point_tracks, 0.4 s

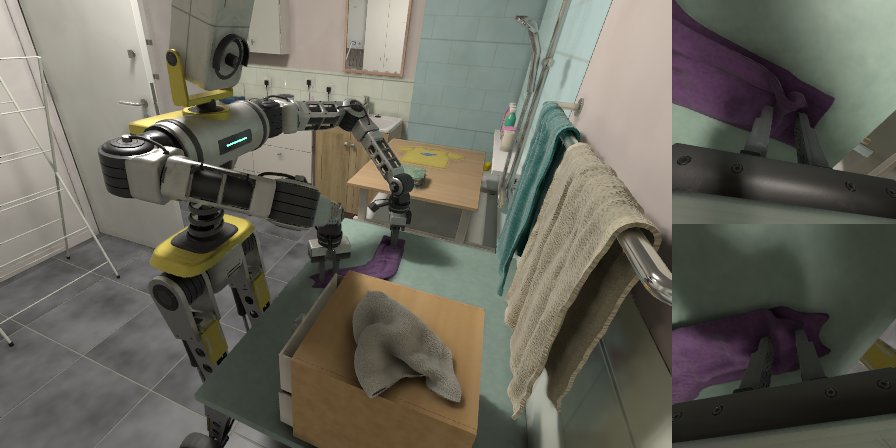R -22 153 999, -4 87 50, -96 10 -25, 27. L 198 58 1180, -4 87 49, 10 -49 87, 26. Base. Camera 1466, 4 -87 -50
0: (328.5, 240.9, 0.940)
1: (335.2, 274.6, 1.005)
2: (319.6, 276.8, 0.994)
10: (397.0, 208.7, 1.121)
11: (392.3, 236.3, 1.200)
12: (392.9, 243.5, 1.160)
base: (0.000, 0.000, 0.000)

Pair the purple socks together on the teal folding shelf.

0: (325.4, 240.3, 0.935)
1: (333.9, 273.9, 1.002)
2: (314.8, 276.6, 0.988)
10: (396.8, 206.7, 1.129)
11: (392.0, 233.4, 1.213)
12: (392.8, 242.1, 1.164)
